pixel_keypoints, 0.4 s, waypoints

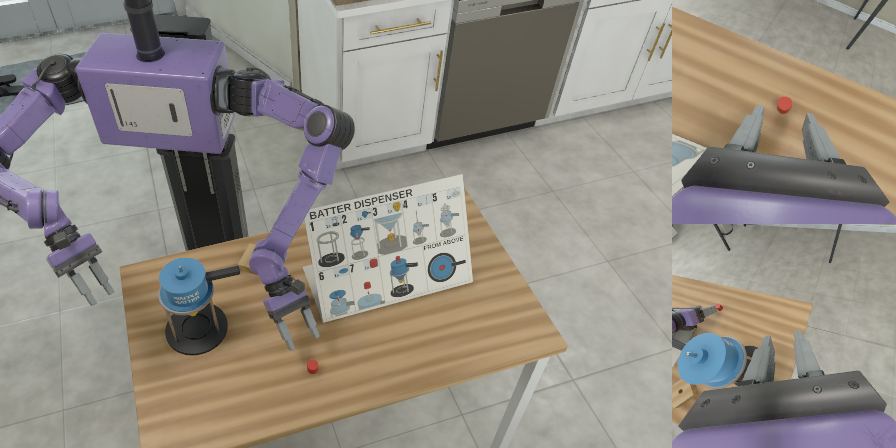R -494 147 1340, 50 85 14, -72 50 -48, 30. L -80 273 1521, 38 92 9, -85 39 -35, 55. Base. Camera 2132, 0 -68 -74

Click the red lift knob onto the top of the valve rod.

R233531500 L457641505462720504489699504 B500500500
